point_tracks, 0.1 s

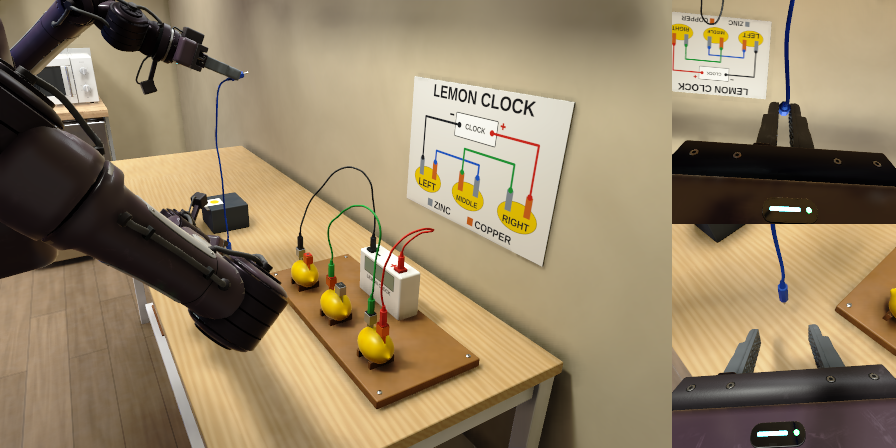R -266 77 1054, 16 31 94, 98 9 -20, 56. L -210 -306 971, 80 22 55, -47 -35 81, 11. Base. Camera 574, 0 -92 -40
0: (190.1, 243.4, 0.941)
1: (198.6, 256.1, 1.061)
2: (230.4, 259.7, 1.047)
10: (172.9, 47.0, 0.904)
11: (229.3, 71.4, 0.984)
12: (233.8, 72.8, 0.958)
base: (0.000, 0.000, 0.000)

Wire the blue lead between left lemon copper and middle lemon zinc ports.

0: (195.2, 239.4, 0.960)
1: (204.3, 251.6, 1.080)
2: (233.5, 254.7, 1.066)
10: (173.1, 47.1, 0.905)
11: (230.2, 71.7, 0.980)
12: (233.1, 72.7, 0.963)
